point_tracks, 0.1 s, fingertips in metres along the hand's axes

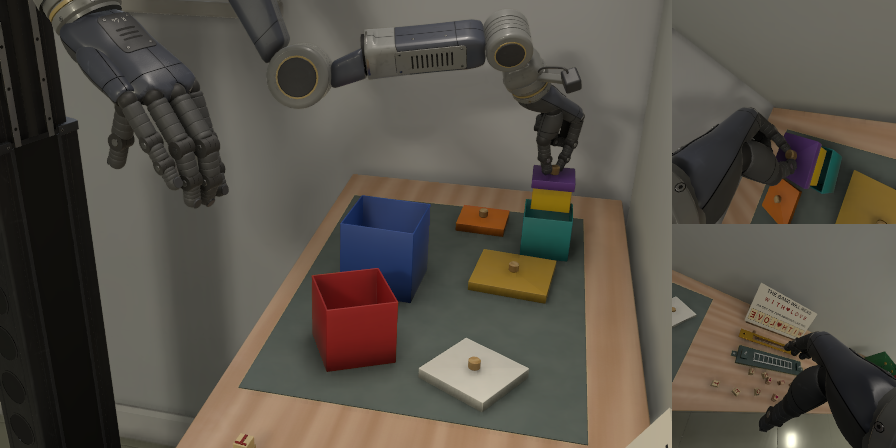R -150 -47 721, 0 90 43, 82 25 -51, 96, tips 15 -12 123, 21 106 124, 4 106 125, -13 107 122, -28 104 102. L 346 -95 1306, 0 90 43, -84 23 -49, 5, tips 15 -31 125, 16 -57 126, 7 -44 65, -11 -42 58, -22 -41 52. Base. Camera 625, 0 -90 -43
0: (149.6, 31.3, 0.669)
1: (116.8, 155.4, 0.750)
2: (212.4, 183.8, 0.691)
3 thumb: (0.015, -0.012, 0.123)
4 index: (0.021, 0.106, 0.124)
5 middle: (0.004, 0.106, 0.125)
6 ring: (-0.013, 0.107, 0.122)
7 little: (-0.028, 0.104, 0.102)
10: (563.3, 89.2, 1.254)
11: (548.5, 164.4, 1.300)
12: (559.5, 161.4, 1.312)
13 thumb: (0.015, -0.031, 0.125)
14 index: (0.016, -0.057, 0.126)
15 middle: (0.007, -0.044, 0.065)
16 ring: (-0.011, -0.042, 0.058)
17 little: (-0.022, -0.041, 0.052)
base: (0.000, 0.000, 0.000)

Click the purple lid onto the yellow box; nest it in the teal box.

0: (149.3, 31.2, 0.669)
1: (116.6, 155.4, 0.750)
2: (212.2, 183.7, 0.691)
10: (562.4, 94.4, 1.259)
11: (548.7, 169.1, 1.305)
12: (557.7, 166.6, 1.315)
13 thumb: (0.016, -0.038, 0.123)
14 index: (0.017, -0.050, 0.123)
17 little: (-0.021, -0.041, 0.053)
